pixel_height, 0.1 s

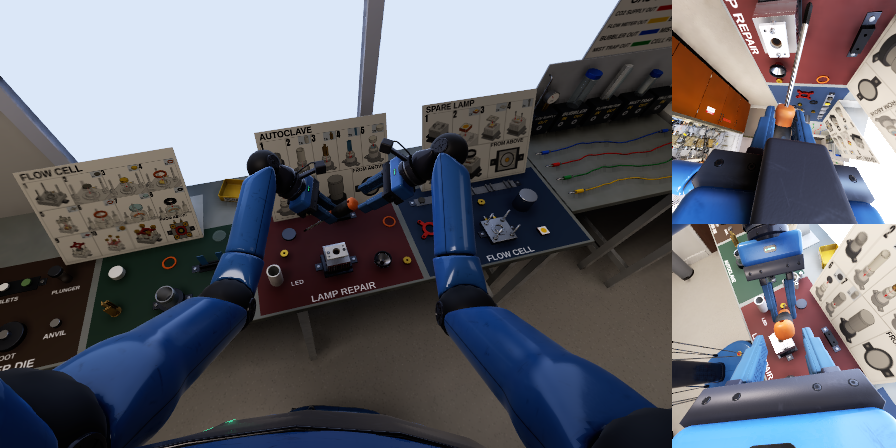R 72 615 506, -71 71 4, 6 0 100, 51. L -13 688 512, 67 74 -4, 5 0 100, 27. Base. Camera 910, 0 82 57, 100 0 0

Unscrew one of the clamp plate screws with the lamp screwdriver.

R364197295 L330213222500500500473 B500500500
